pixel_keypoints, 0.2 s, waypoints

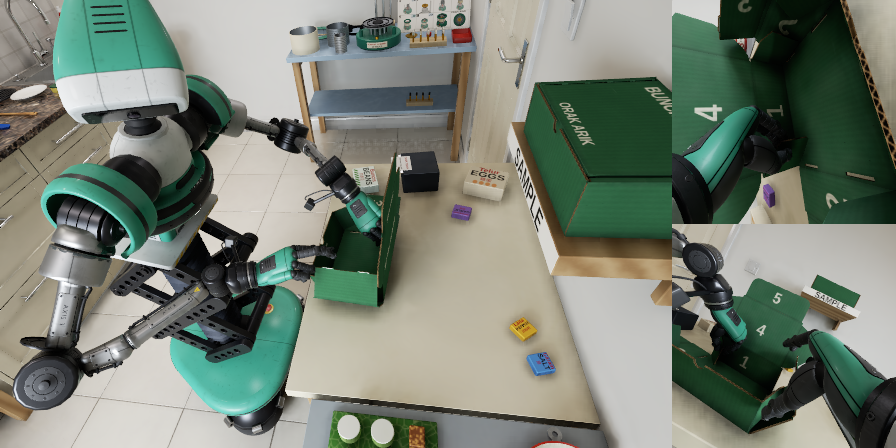R -46 97 875, 80 24 55, 57 -59 -57, 96, tips 15 -12 123, 24 104 125, 6 106 125, -10 40 66, -21 39 59. L 120 26 1024, 59 39 71, -30 -71 64, 0, tips 13 -39 123, 21 -53 125, 5 -49 125, -10 -43 56, -22 -42 51. Base. Camera 784, -11 -72 -69

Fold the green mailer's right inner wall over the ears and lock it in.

R428559501466597486489563470t500500500i500502499m500500500r500500500l501500500 L520488504541511504544519504t500470485i498518491m500510494r500500500l501500500 B500500500
